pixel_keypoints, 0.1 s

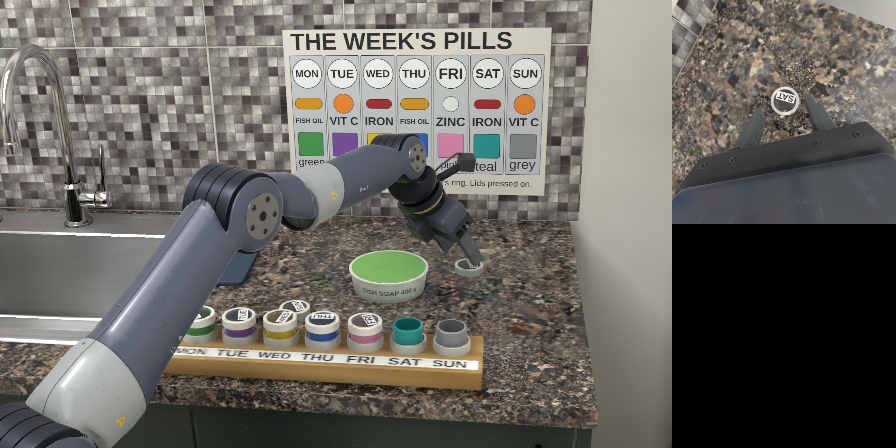R 198 41 1526, 49 62 61, 58 29 -76, 59. Base. Camera 1535, -4 -92 -39

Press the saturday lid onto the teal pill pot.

R595477506611535506644558506 B500500500
